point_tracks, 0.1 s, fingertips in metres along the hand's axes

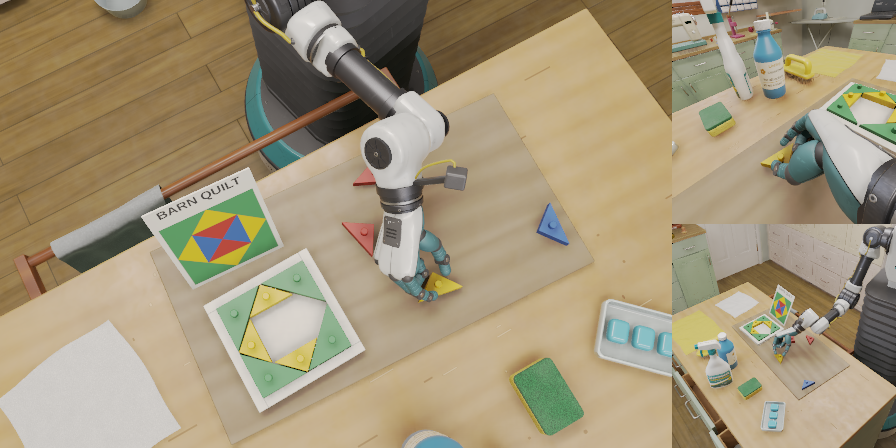R 149 85 929, 58 50 64, -49 84 -22, 14, tips 15 26 124, 15 67 126, 6 43 74, -10 40 66, -21 39 59. Base. Camera 1850, 0 -25 -97
0: (393.6, 240.8, 0.853)
1: (441.6, 270.4, 0.933)
2: (431.0, 290.4, 0.925)
3 thumb: (0.015, 0.026, 0.124)
4 index: (0.015, 0.067, 0.126)
5 middle: (0.006, 0.043, 0.074)
6 ring: (-0.010, 0.040, 0.066)
7 little: (-0.021, 0.039, 0.059)
base: (0.000, 0.000, 0.000)

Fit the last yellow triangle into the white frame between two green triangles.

0: (393.2, 242.4, 0.862)
1: (439.7, 273.5, 0.941)
2: (431.2, 289.6, 0.935)
3 thumb: (0.015, 0.030, 0.124)
4 index: (0.015, 0.061, 0.126)
6 ring: (-0.010, 0.040, 0.065)
